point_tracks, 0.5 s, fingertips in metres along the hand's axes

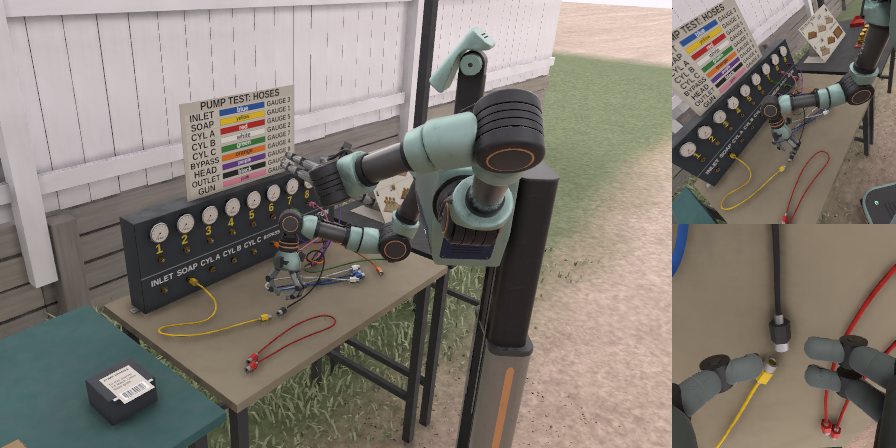R -158 223 1729, -10 98 18, 85 18 -50, 28, tips 0 -24 129, 12 22 130, -12 22 131. L -13 -91 1227, -3 -8 100, 90 44 6, 126, tips 0 102 126, 12 -103 129, -12 -103 129. Base. Camera 981, 3 -91 -42
0: (286.3, 258.0, 1.707)
1: (276.6, 294.2, 1.741)
2: (289.4, 298.1, 1.717)
3 thumb: (0.000, -0.024, 0.129)
4 index: (0.012, 0.022, 0.130)
5 middle: (-0.012, 0.022, 0.131)
10: (330.3, 181.3, 1.108)
11: (359.2, 195.8, 1.232)
12: (298.6, 165.7, 1.223)
13 thumb: (0.000, 0.102, 0.126)
14 index: (0.012, -0.103, 0.129)
15 middle: (-0.012, -0.103, 0.129)
base: (0.000, 0.000, 0.000)

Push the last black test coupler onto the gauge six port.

0: (285.9, 268.5, 1.718)
1: (275.5, 304.6, 1.748)
2: (288.4, 308.5, 1.724)
10: (330.3, 181.2, 1.108)
11: (359.3, 195.7, 1.232)
12: (298.6, 165.7, 1.223)
13 thumb: (0.000, 0.102, 0.125)
14 index: (0.012, -0.103, 0.128)
15 middle: (-0.012, -0.103, 0.128)
